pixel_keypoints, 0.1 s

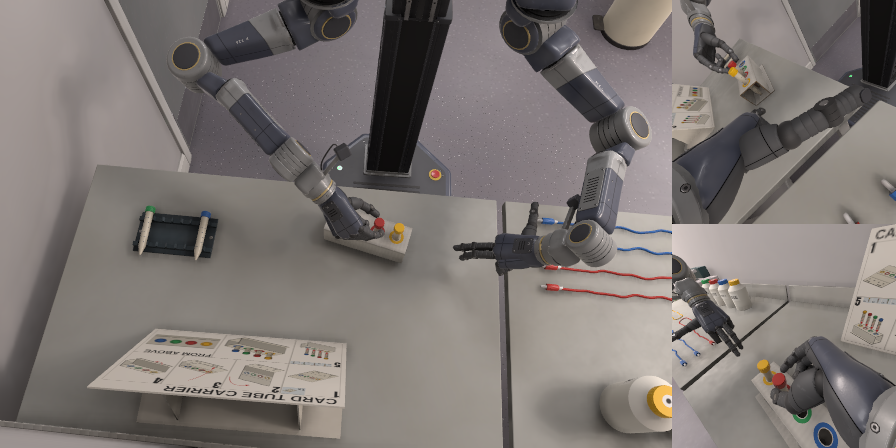R 88 -2 1132, 70 14 71, 20 90 -37, 16, tips 15 25 124, 15 69 126, 6 44 72, -10 40 64, -22 40 57. L 375 79 1173, 6 41 91, 95 26 -18, 64, tips 123 -19 41, 21 -42 64, 4 -153 102, -16 -136 102, -17 -40 55. Base. Camera 1156, 1 -40 -92

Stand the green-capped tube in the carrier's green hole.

R493481483530483486533505485t500500500i500499500m500500502r500500502l500500502 L679520500682558500648544499t500500500i500500500m499500500r500500500l500500500 B500500500
